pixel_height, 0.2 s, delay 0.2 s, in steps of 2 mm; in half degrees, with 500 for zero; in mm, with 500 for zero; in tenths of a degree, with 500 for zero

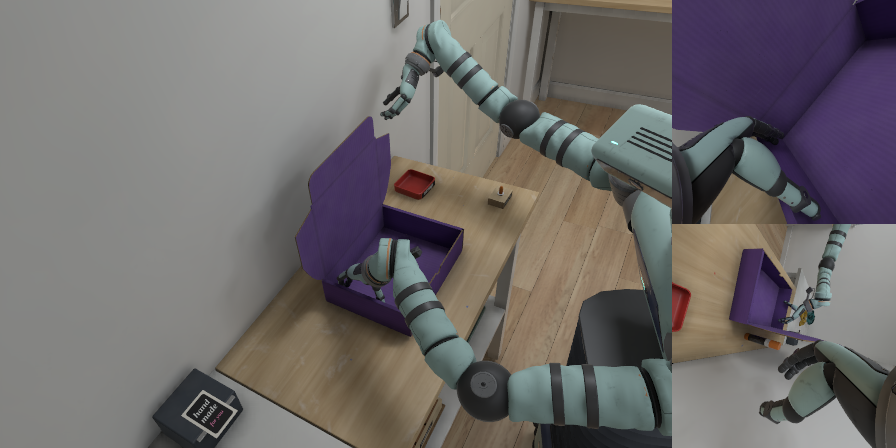R 47 700 1177, -74 66 12, -8 8 -99, 43, tips 13 11 104, 18 67 105, 3 67 105. L -46 904 747, 0 100 -1, 80 -1 -60, 81, tips 13 10 103, 18 -89 104, 3 -90 105. Base. Camera 1723, -8 67 73, 99 12 0

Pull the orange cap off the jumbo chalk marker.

R386107512500500500501t500500500i500500500m500500500 L364293410
